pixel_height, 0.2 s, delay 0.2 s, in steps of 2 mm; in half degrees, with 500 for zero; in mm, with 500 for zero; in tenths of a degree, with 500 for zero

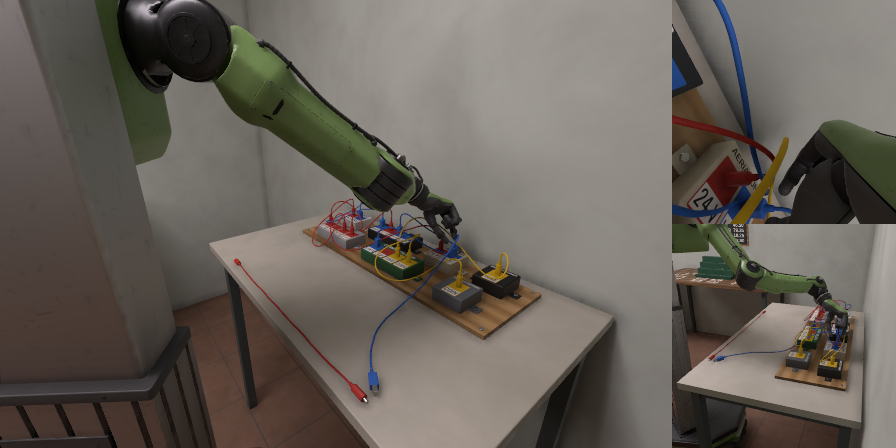R 307 354 809, 38 81 -44, 78 -2 62, 13, tips 15 27 124, 15 67 126, 7 43 74, -10 40 66. Base. Camera 1258, -1 36 93, 100 2 0

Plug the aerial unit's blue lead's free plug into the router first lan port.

R450220476500500500501t500499501i500500500m500500500r500500500 B500500500
